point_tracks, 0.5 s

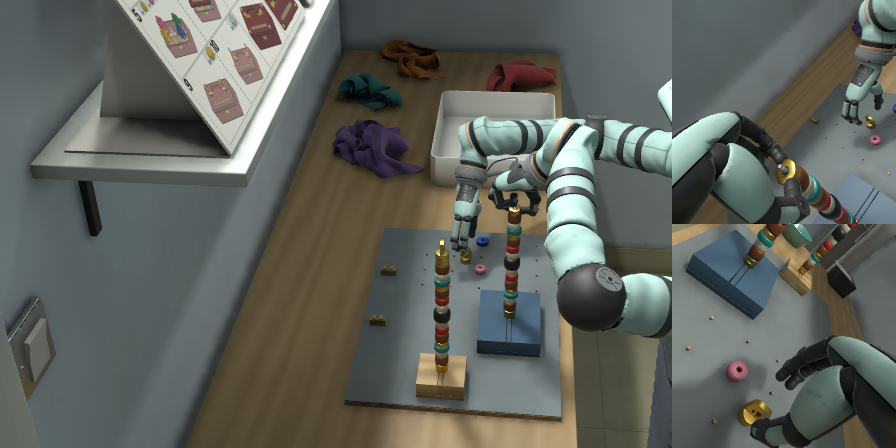R 260 32 1986, 6 84 53, -45 50 -74, 42, tips 13 12 105, 17 67 105, 4 68 105. L 302 -18 1696, 14 72 68, 90 19 -39, 9, tips 14 -24 91, 15 -52 91, 5 -38 53. Base. Camera 1176, -5 -84 -54
0: (467.0, 186.9, 1.921)
1: (471.5, 231.1, 2.009)
2: (460.6, 247.2, 1.963)
3: (0.013, 0.012, 0.105)
4: (0.017, 0.067, 0.105)
5: (0.004, 0.068, 0.105)
10: (511.6, 158.1, 1.615)
11: (521.5, 213.7, 1.691)
12: (505.2, 210.5, 1.702)
13: (0.014, -0.024, 0.091)
14: (0.015, -0.052, 0.091)
15: (0.005, -0.038, 0.053)
base: (0.000, 0.000, 0.000)

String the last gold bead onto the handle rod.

0: (467.2, 199.9, 1.939)
1: (470.4, 244.5, 2.023)
2: (461.3, 258.0, 1.984)
3: (0.013, 0.017, 0.105)
4: (0.017, 0.062, 0.105)
5: (0.004, 0.062, 0.105)
10: (511.3, 158.1, 1.606)
11: (521.0, 213.7, 1.682)
12: (504.1, 210.3, 1.694)
13: (0.014, -0.023, 0.091)
14: (0.015, -0.053, 0.092)
